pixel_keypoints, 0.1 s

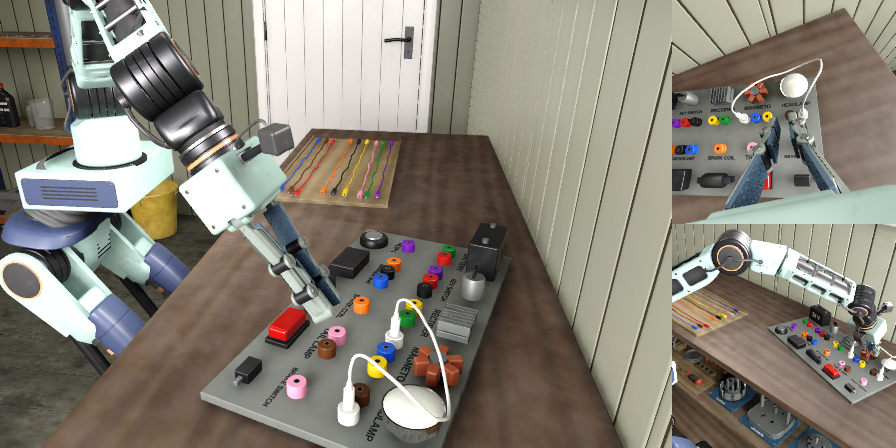R -18 80 571, 57 80 19, -25 39 -88, 15. Base. Camera 446, 0 -91 -40

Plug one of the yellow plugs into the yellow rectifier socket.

R433425529487547553484569555 B500500500
